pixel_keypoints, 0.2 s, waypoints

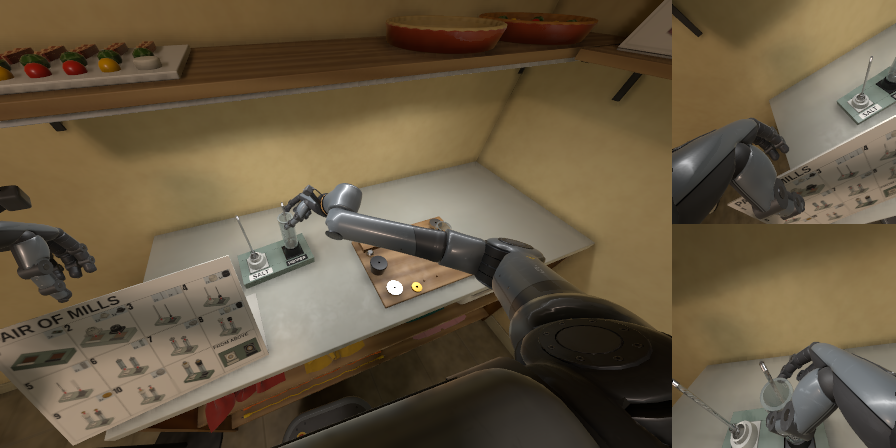R -146 -16 687, -73 59 33, -17 -63 75, 26, tips 17 16 124, 26 72 125, 6 45 64, -14 42 57. L -448 94 380, 18 86 48, 50 34 -80, 59, tips 17 -9 124, 27 -85 125, 6 -85 125, -16 -85 121. Base. Head -16 47. Camera 678, 0 -68 -73

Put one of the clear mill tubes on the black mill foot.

R479453500452495508452486491t504511499i499489498m500500500r500500500 L175489500225602494247562505t500500500i500500500m500500500r500500500 B500500500
